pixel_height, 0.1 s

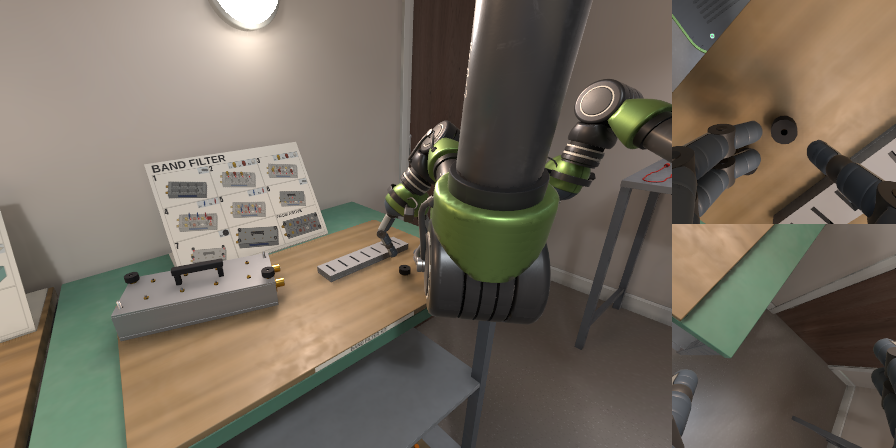R 404 258 673, -20 74 65, 20 -62 76, 126, tips 0 -75 146, 12 74 147, -12 74 147. L 133 334 625, -1 100 0, -97 0 25, 33, tips 0 26 145, 12 -25 147, -12 -25 147. Base. Camera 404, -2 38 92, 100 6 0

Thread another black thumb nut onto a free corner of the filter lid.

R524204145500500500500i500500500m500500500 L404253065500500500499t500500501i500500500m500500500 B500500500
